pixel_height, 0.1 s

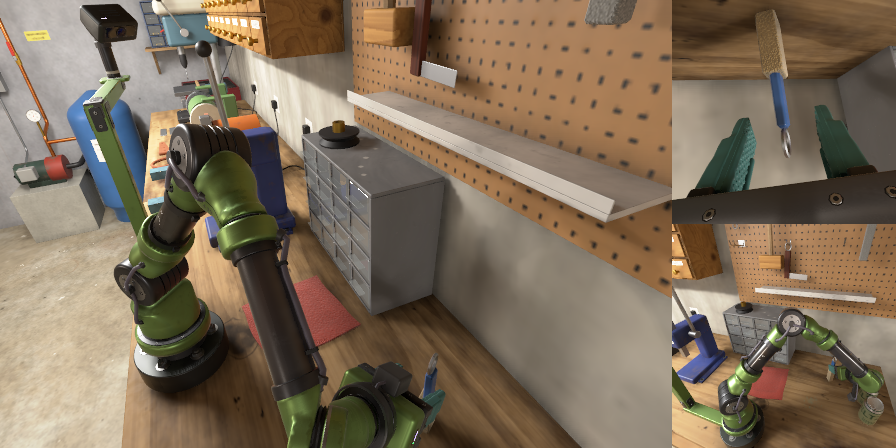R 83 453 301, 53 58 61, -76 0 65, 55. Camera 595, -3 52 85, 100 5 0

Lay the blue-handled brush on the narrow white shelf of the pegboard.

R417384137500500500496
